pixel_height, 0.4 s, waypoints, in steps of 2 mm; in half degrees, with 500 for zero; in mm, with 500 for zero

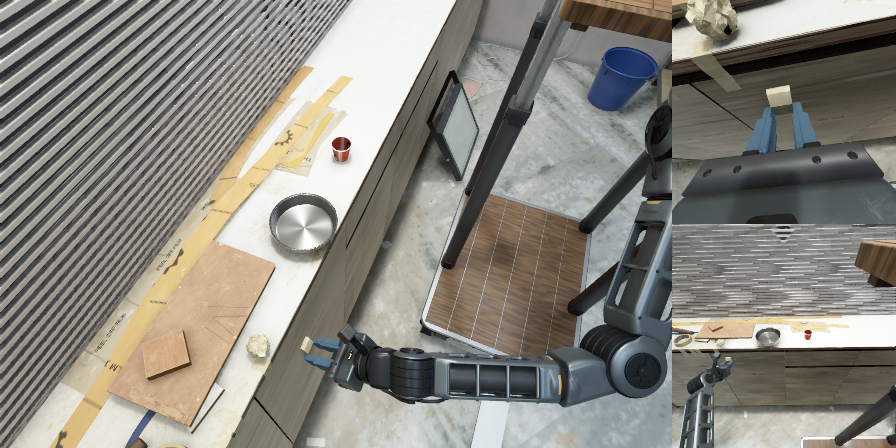R -44 853 250, -75 57 33, 39 -1 92, 26. Camera 1691, 0 83 55, 100 0 0

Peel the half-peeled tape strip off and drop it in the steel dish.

R321322465500501499495
